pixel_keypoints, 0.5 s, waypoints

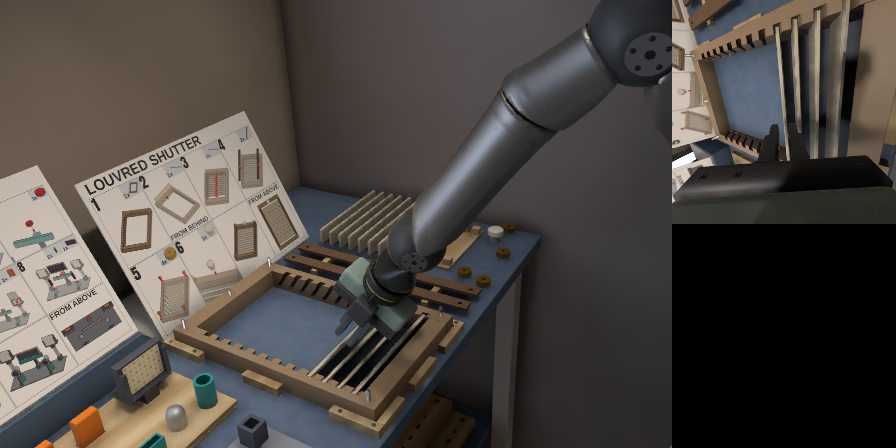R 19 166 997, -39 63 67, 74 65 -19, 14. Base. Camera 1459, -8 -89 -45

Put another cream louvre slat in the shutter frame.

R555471659537542648555554644 B500500500
